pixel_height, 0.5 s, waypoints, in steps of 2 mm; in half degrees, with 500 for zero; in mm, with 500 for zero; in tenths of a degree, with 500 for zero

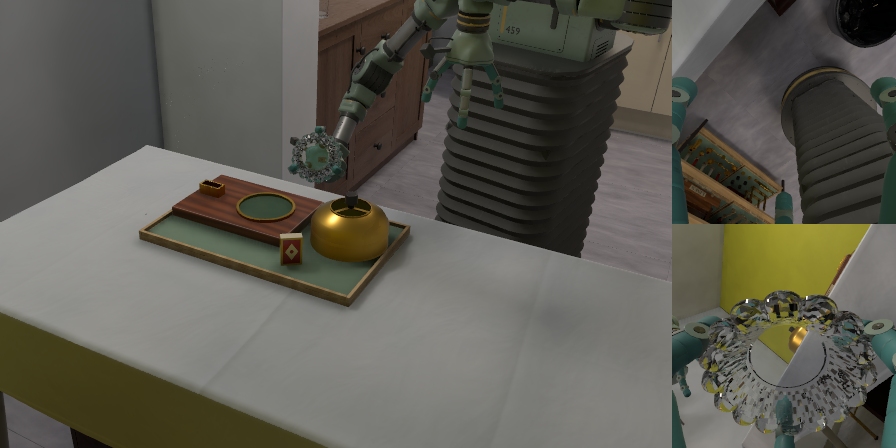R -20 699 1555, -14 -50 -85, -6 86 -50, 101, tips 0 -60 146, 50 31 145, -48 29 146. L 265 476 1317, 0 100 0, -78 0 63, 142, tips 0 82 147, 71 -41 147, -71 -41 147. Base. Camera 1408, 2 49 87, 100 -4 0

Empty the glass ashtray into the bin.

R317124392461500506485t500524499i467479495m533480494 L462105466 B500500500
